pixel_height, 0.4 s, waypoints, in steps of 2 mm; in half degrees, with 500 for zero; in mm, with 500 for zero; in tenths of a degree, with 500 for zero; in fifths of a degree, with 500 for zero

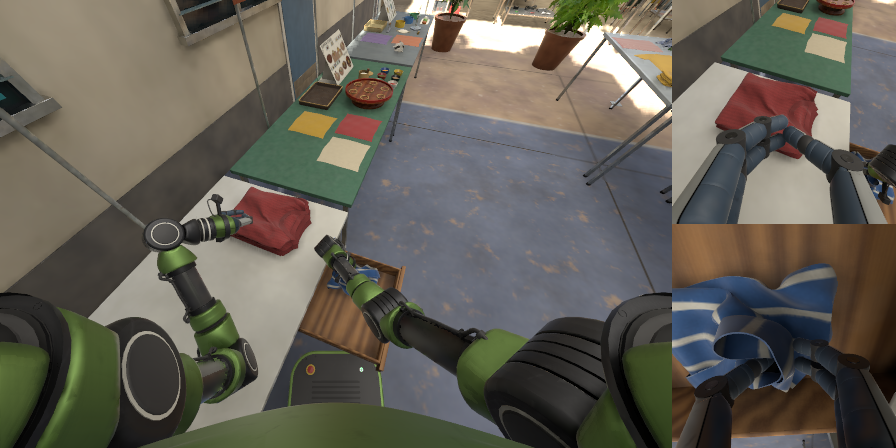R 43 951 399, 3 99 10, -94 0 35, 20, tips 0 -19 145, 12 18 147, -12 18 147. L -301 573 430, 8 64 76, 99 0 -10, 0, tips 0 7 142, 12 -4 146, -12 -4 146. Base. Head 0 55. Camera 1668, 0 82 57, 100 0 0

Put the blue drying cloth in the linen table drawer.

R346268380502500502506t500497501i500503500m500503500 L241215547500500500501t500476486i500521488m500521488 B500500500 E500499
